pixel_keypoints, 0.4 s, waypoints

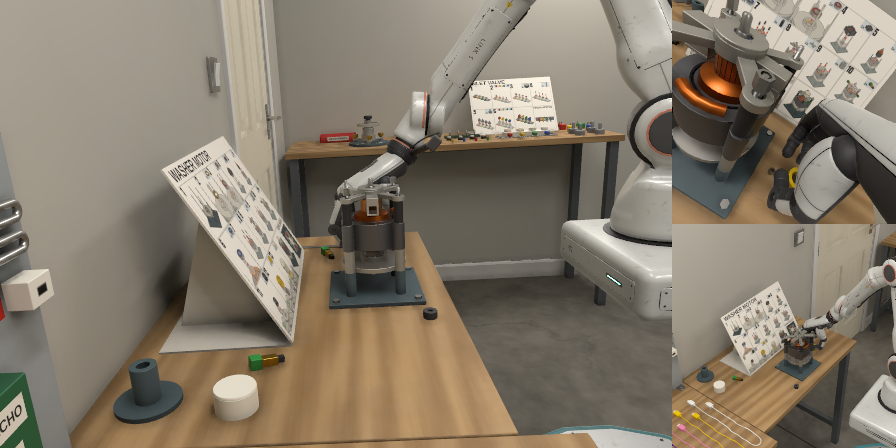R 62 52 1038, 6 99 15, -100 7 -5, 9, tips 24 45 155, 25 89 157, 9 62 105, -14 57 94, -31 55 84. Base. Camera 1165, -6 -96 -27

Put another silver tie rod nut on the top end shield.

R530458512540548499523548505t500500500i500500500m500500499r500501500l500501500 B500500500
